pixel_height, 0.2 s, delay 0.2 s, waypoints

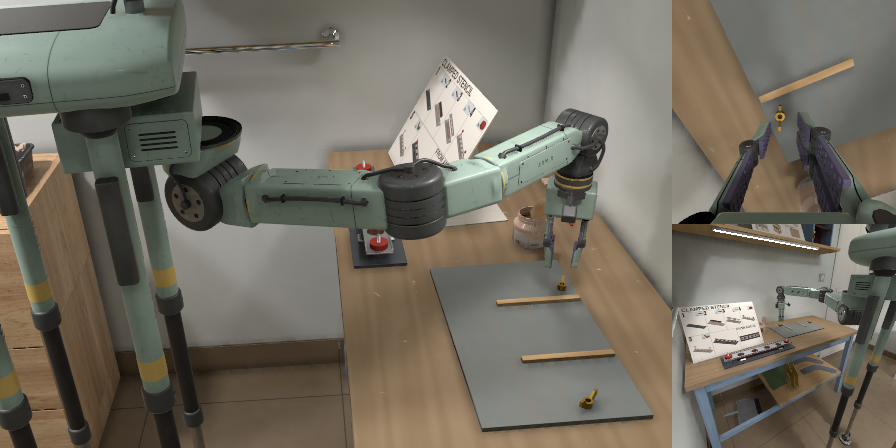R 391 726 1143, -1 100 0, -95 -1 32, 33. Base. Camera 809, -2 49 87, 100 4 0

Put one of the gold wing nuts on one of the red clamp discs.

R564266059499504499497 B499500500
